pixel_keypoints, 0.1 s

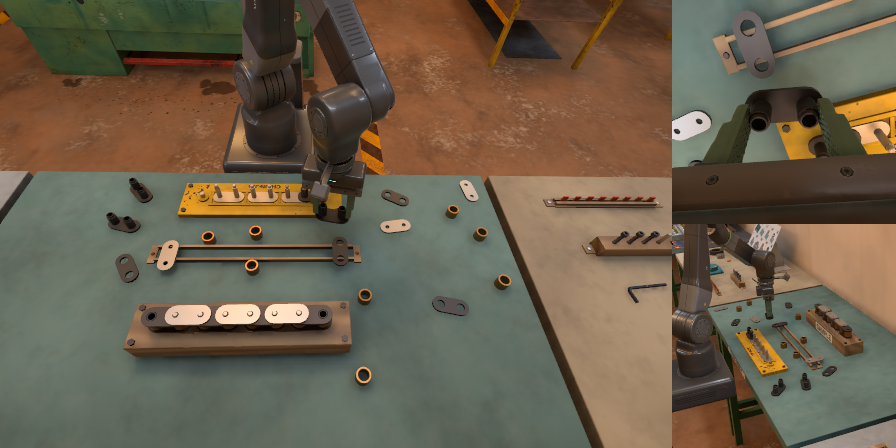R -7 -31 682, -4 60 80, -98 -16 7, 57. Base. Camera 626, 5 -60 -80

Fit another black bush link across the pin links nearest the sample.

R476388518492456518460452512 B500500500
